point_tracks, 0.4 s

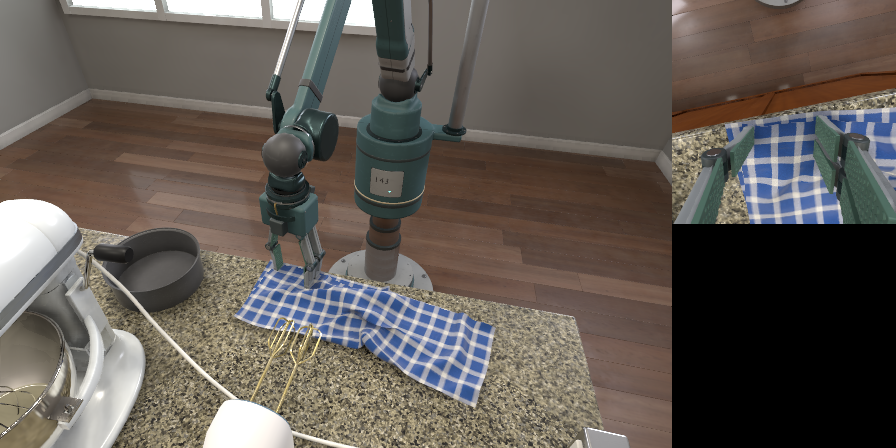R -99 103 979, 0 77 63, 89 28 -35, 83. Camera 723, 0 -77 -63
0: (290.2, 227.6, 0.903)
1: (275.4, 259.4, 0.997)
2: (312.5, 273.3, 0.961)

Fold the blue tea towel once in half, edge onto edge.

0: (284.1, 233.2, 0.892)
1: (269.5, 264.8, 0.985)
2: (307.0, 279.1, 0.950)
